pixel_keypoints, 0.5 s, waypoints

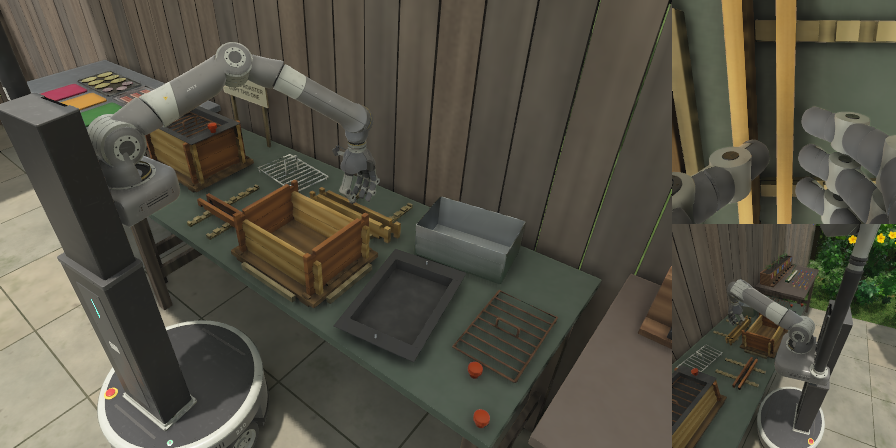R 73 -99 1660, 3 81 59, 70 -44 56, 22, tips 0 -23 176, 30 22 178, 0 22 179, -30 21 178. Base. Camera 1016, -4 -80 -59

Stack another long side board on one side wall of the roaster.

R521423514518471515524466512t500500500i500500500m500500500r500500500 B500500500
